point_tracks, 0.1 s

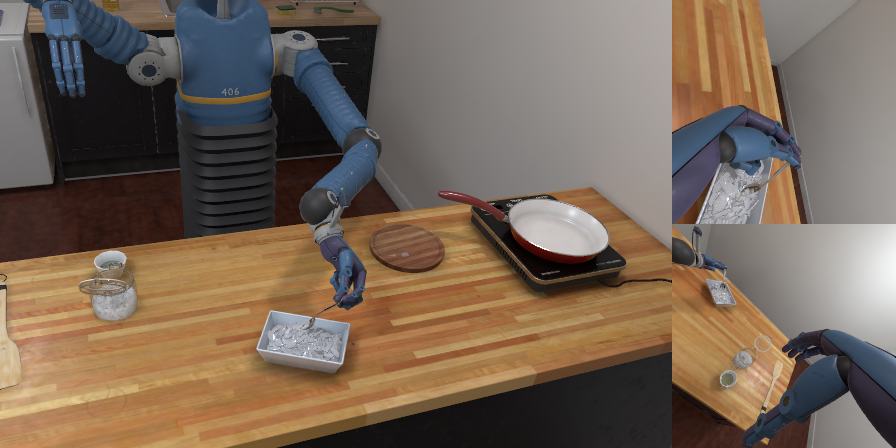R -550 -311 1309, -8 82 57, 33 56 -76, 116, tips 15 -27 139, 23 111 142, 6 111 142, -11 112 137. L 10 147 1238, -16 64 -75, -73 -59 -34, 0, tips 15 -35 144, 24 -46 143, 6 -49 142, -9 -36 58. Camera 1893, 8 -82 -57
0: (66.3, 19.6, 1.241)
1: (75.7, 64.8, 1.361)
2: (76.0, 89.1, 1.257)
3: (0.015, -0.027, 0.139)
4: (0.023, 0.111, 0.142)
5: (0.006, 0.111, 0.142)
6: (-0.011, 0.112, 0.137)
10: (348.8, 256.0, 1.328)
11: (336.4, 293.7, 1.234)
12: (343.6, 299.2, 1.241)
13: (0.015, -0.035, 0.144)
14: (0.024, -0.046, 0.143)
15: (0.006, -0.049, 0.142)
16: (-0.009, -0.036, 0.058)

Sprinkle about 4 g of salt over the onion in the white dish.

0: (66.3, 19.4, 1.241)
1: (75.7, 64.7, 1.361)
2: (76.1, 89.0, 1.257)
10: (349.8, 254.1, 1.327)
11: (337.8, 291.4, 1.232)
12: (345.7, 296.5, 1.238)
13: (0.017, -0.048, 0.143)
14: (0.022, -0.039, 0.140)
15: (0.005, -0.044, 0.139)
